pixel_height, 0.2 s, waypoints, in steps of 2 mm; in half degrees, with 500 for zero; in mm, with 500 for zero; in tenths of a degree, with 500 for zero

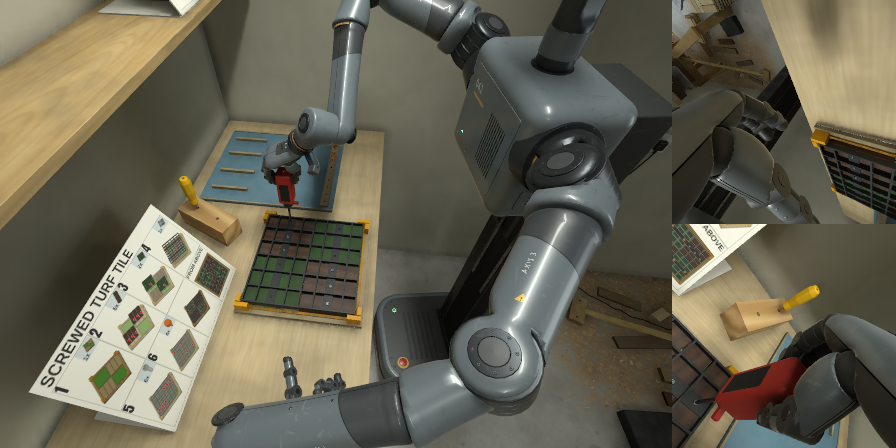R -142 636 684, 3 96 27, -100 2 5, 35, tips 21 19 124, 26 71 125, 6 70 124, -14 43 57. L -48 689 193, -1 24 97, -77 -63 14, 94, tips 17 8 123, 29 -101 125, 6 -103 125, -13 -40 67. Base. Camera 1726, 0 77 63, 100 0 0

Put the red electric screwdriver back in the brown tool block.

R283177546500486501485t507550476i499477493m500477489r500500500 L311373519500500500501t500500500i500500500m500500500r500500500 B500500500
